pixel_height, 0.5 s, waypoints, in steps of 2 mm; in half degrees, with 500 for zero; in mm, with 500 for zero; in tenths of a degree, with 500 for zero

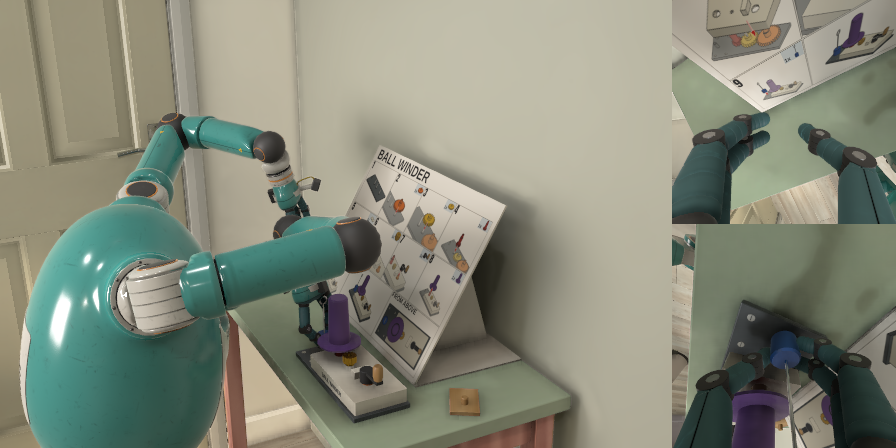R -46 781 1508, 26 96 -12, 58 -6 82, 21, tips 0 -20 145, 12 21 147, -12 16 146. L -96 653 1782, 28 95 14, -10 17 -98, 31, tips 0 25 146, 12 -23 147, -12 -23 147. Base. Camera 1722, -1 33 94, 100 3 0

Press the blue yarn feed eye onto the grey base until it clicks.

R324341464500500500485t500521492i500478491m500484493 L302233535500500500499t500499500i500500500m500499500 B499500500
